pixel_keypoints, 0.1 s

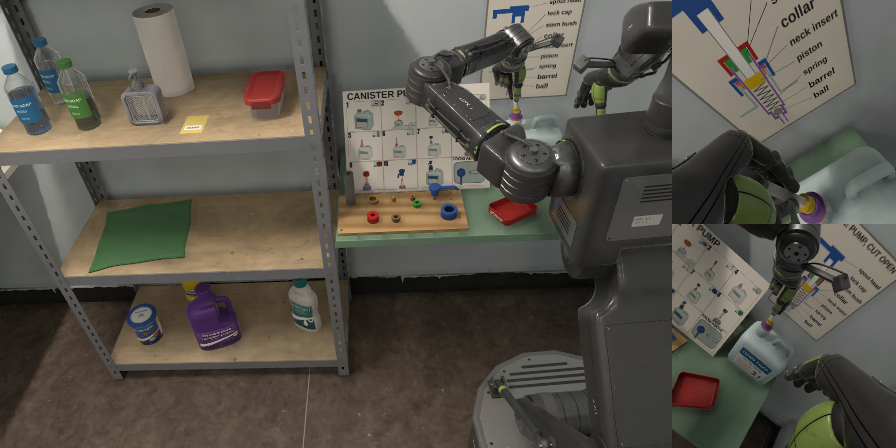R 569 -243 1233, 8 76 65, -4 -64 76, 96, tips 15 -12 123, 21 106 124, 4 106 125, -13 107 122, -28 104 102. L 498 -356 1523, 22 78 59, -5 61 -79, 3, tips 15 -37 123, 23 -53 125, 6 -56 125, -10 -43 56, -22 -42 51. Base. Camera 1742, -9 -76 -65

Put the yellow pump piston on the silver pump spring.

R763262500761357500741319500t500500500 L682248494680311501679308496t499494498i499501500m500505498r500500500l501501500
